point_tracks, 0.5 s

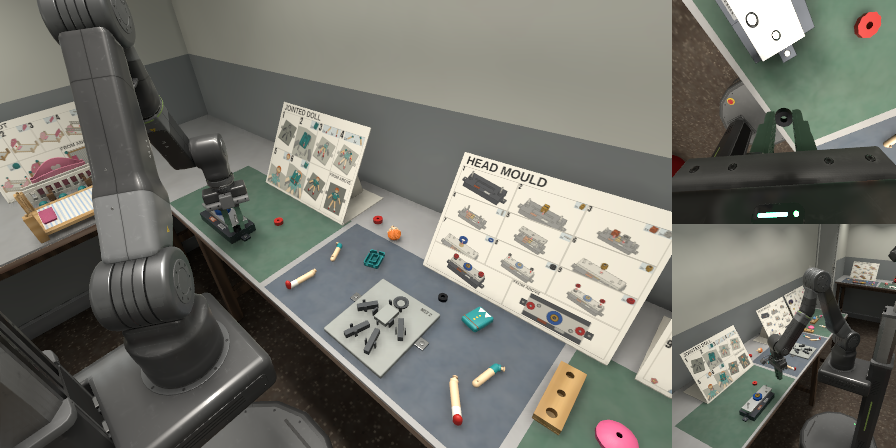R -278 5 1017, 14 84 53, 94 -28 20, 20. Base. Camera 687, -11 -79 -60
0: (222.1, 186.4, 0.954)
1: (228.1, 226.8, 1.013)
2: (242.3, 222.7, 1.021)
base: (0.000, 0.000, 0.000)

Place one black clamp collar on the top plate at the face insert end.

0: (204.3, 166.7, 1.051)
1: (214.3, 203.6, 1.113)
2: (220.8, 201.5, 1.118)
